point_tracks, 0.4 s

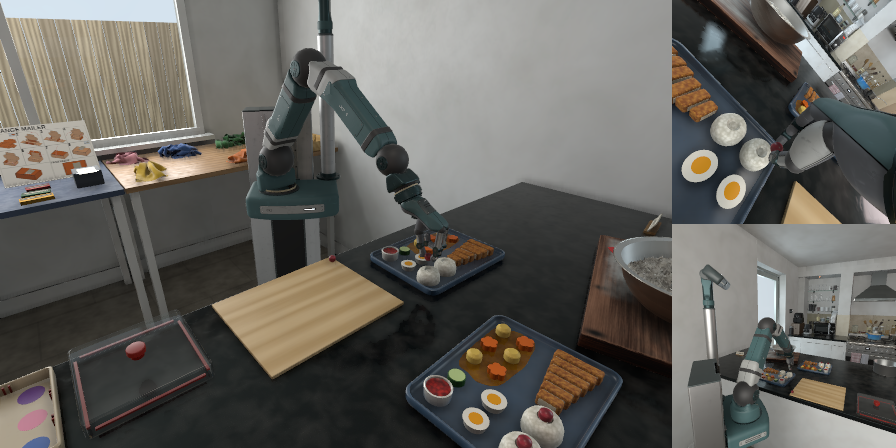R 219 71 894, 0 92 40, 68 29 -67, 5, tips 15 33 124, 16 60 126, 7 44 69. Base. Camera 523, -1 -91 -42
0: (432.9, 205.7, 0.846)
1: (423.2, 251.2, 0.902)
2: (432.0, 254.8, 0.886)
3: (0.015, 0.033, 0.124)
4: (0.016, 0.060, 0.126)
5: (0.007, 0.044, 0.069)
base: (0.000, 0.000, 0.000)

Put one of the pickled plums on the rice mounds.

0: (434.7, 204.6, 0.849)
1: (425.7, 250.4, 0.904)
2: (432.9, 253.2, 0.891)
3: (0.015, 0.037, 0.123)
4: (0.016, 0.057, 0.124)
base: (0.000, 0.000, 0.001)
